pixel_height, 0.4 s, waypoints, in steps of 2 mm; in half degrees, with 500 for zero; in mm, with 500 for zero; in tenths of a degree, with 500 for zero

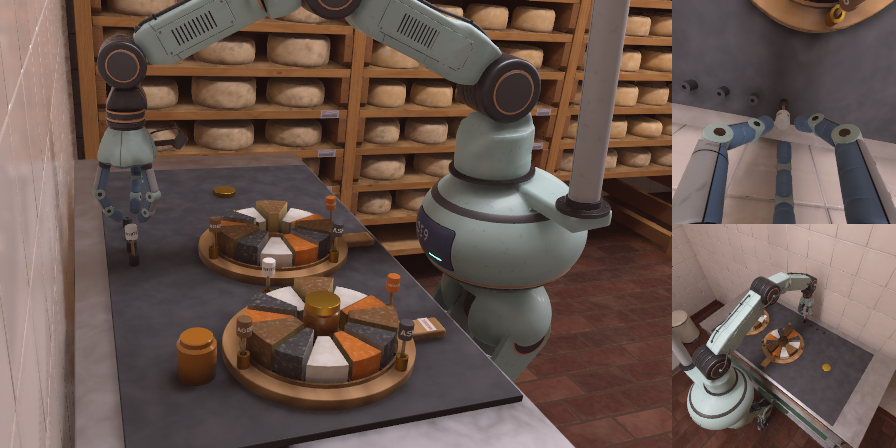R -315 446 1042, 1 100 0, 4 0 -100, 28, tips 0 -22 146, 19 11 147, -19 11 146. Base. Camera 1359, 3 39 92, 100 -8 0

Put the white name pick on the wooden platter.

R130228440500500501501t500500500i500500500m500500500 B500500500
